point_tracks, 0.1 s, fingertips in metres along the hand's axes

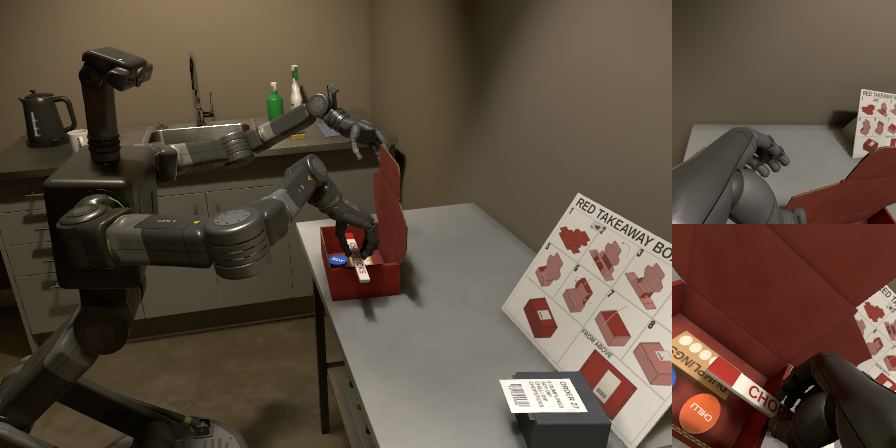R 46 61 1245, 3 92 40, 99 -9 13, 17, tips 15 30 124, 20 62 125, 4 62 125, -12 59 121, -27 59 109. L 97 -188 1498, 17 87 -46, -98 10 -17, 51, tips 15 -14 124, 21 -80 126, 4 -80 125, -13 -80 121, -27 -83 110. Base. Camera 1530, -3 -92 -40
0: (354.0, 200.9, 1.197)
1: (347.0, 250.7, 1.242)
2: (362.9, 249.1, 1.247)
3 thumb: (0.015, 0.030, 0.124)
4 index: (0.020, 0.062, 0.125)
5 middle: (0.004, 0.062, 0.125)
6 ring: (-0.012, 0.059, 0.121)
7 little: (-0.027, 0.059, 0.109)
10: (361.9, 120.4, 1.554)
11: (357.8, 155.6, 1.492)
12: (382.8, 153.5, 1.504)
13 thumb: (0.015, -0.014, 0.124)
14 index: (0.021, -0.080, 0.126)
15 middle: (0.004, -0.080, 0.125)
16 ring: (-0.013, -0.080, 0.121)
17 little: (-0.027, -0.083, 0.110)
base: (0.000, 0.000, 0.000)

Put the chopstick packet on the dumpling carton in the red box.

0: (349.8, 191.6, 1.251)
1: (346.0, 239.3, 1.298)
2: (355.2, 238.5, 1.301)
3 thumb: (0.015, 0.042, 0.121)
4 index: (0.020, 0.054, 0.123)
5 middle: (0.004, 0.059, 0.124)
10: (361.7, 120.4, 1.554)
11: (357.8, 155.6, 1.492)
12: (382.7, 153.5, 1.504)
13 thumb: (0.015, -0.014, 0.125)
15 middle: (0.004, -0.081, 0.125)
16 ring: (-0.013, -0.081, 0.121)
